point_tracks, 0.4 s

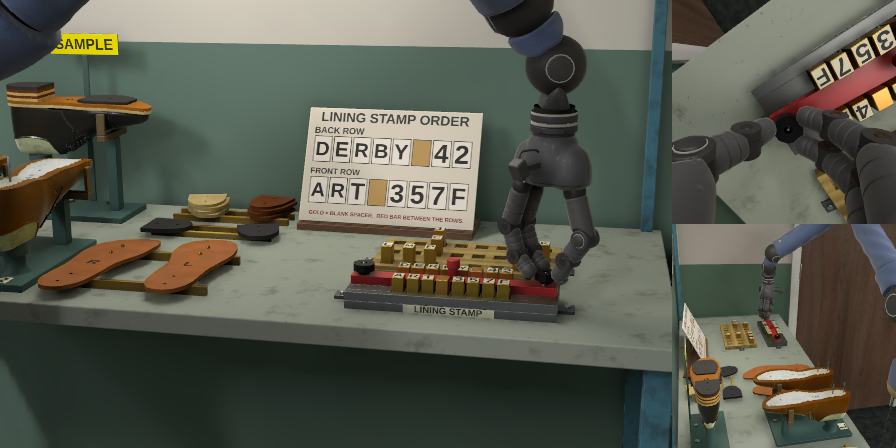R 281 54 1478, 1 97 26, -67 -19 72, 18, tips 0 -19 176, 15 21 177, -15 22 178. Base. Camera 1294, -1 -97 -25
0: (551.0, 175.2, 1.447)
1: (559.4, 267.0, 1.465)
2: (536.3, 260.9, 1.492)
3: (0.000, -0.019, 0.176)
4: (0.015, 0.021, 0.177)
5: (-0.015, 0.022, 0.178)
base: (0.000, 0.000, 0.000)

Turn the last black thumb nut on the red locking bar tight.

0: (549.3, 176.0, 1.446)
1: (546.5, 267.6, 1.465)
2: (545.5, 262.5, 1.488)
3: (0.000, -0.008, 0.172)
4: (0.015, 0.016, 0.176)
5: (-0.015, 0.014, 0.175)
